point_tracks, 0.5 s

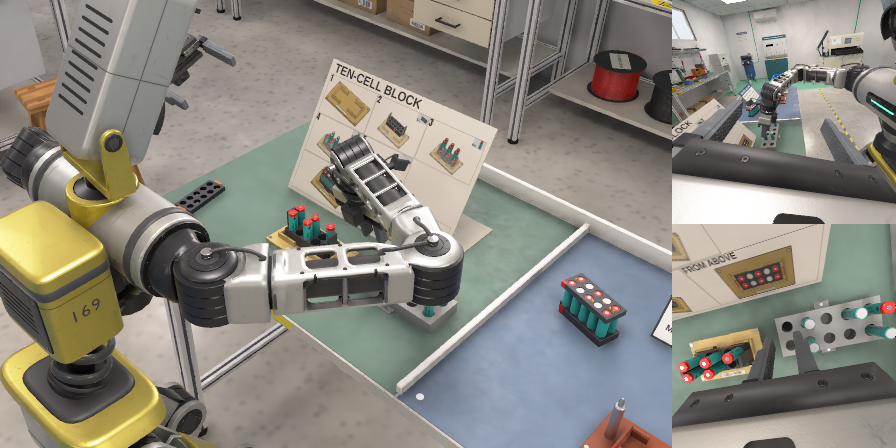R 72 17 1412, 21 61 77, 71 44 -55, 27. L -228 -251 1328, 75 46 -47, -64 69 -34, 110. Base. Camera 996, 0 -78 -62
0: (361.5, 191.2, 1.320)
1: (364.3, 226.9, 1.425)
2: (382.8, 238.0, 1.399)
10: (160.3, 55.0, 1.385)
11: (178.2, 103.2, 1.306)
12: (229.9, 56.5, 1.350)
base: (0.000, 0.000, 0.000)

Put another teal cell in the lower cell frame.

0: (421.2, 220.0, 1.261)
1: (419.6, 254.6, 1.366)
2: (441.4, 267.4, 1.339)
10: (160.4, 54.9, 1.384)
11: (178.2, 103.1, 1.306)
12: (229.9, 56.4, 1.350)
